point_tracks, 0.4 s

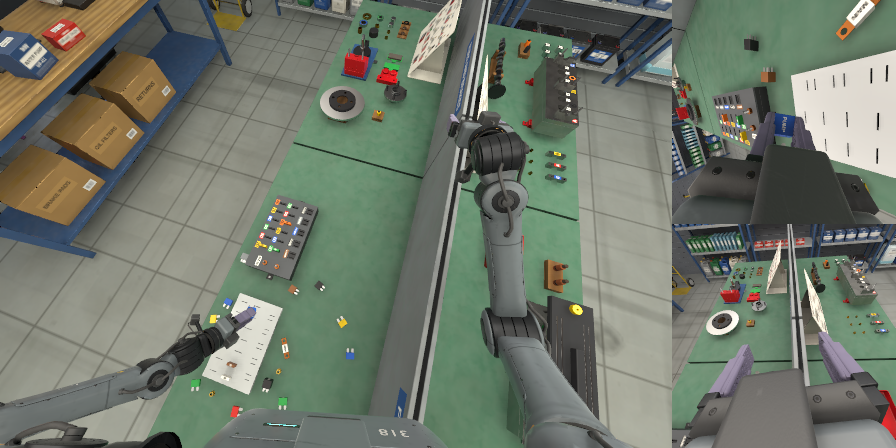R 343 -252 593, 23 -61 76, 97 17 -17, 94. L -292 307 795, 45 -16 88, -52 75 40, 27. Base. Camera 973, 0 -36 -93
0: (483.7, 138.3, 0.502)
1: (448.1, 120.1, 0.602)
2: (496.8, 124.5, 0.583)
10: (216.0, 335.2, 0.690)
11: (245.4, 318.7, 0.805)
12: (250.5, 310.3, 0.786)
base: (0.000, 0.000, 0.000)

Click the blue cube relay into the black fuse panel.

0: (484.0, 138.2, 0.502)
1: (448.3, 120.0, 0.602)
2: (497.0, 124.4, 0.583)
10: (241.9, 299.0, 0.726)
11: (267.0, 283.8, 0.836)
12: (266.2, 278.6, 0.832)
